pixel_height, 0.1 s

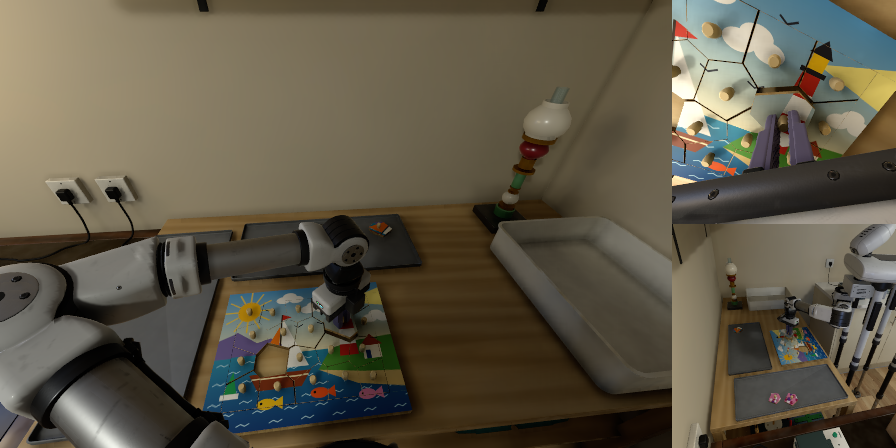R 12 512 320, 0 100 0, 72 0 69, 11. Base. Camera 561, 0 62 78, 100 0 0

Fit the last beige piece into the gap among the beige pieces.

R340319041500500500489 B500500500
